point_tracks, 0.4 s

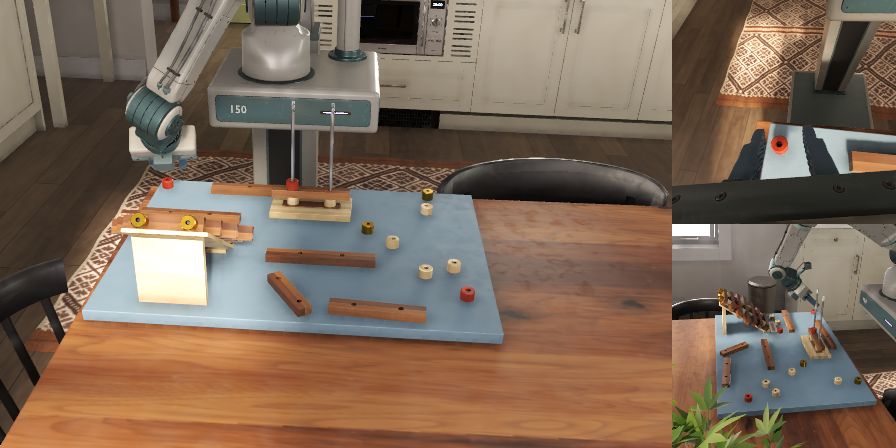R -311 -115 1373, -11 27 96, 99 -4 12, 38. Camera 1402, 3 -88 -48
0: (160.9, 136.8, 1.258)
1: (152.7, 162.1, 1.369)
2: (184.4, 161.0, 1.377)

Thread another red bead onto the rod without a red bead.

0: (156.9, 137.8, 1.265)
1: (148.7, 162.9, 1.375)
2: (180.2, 161.8, 1.383)
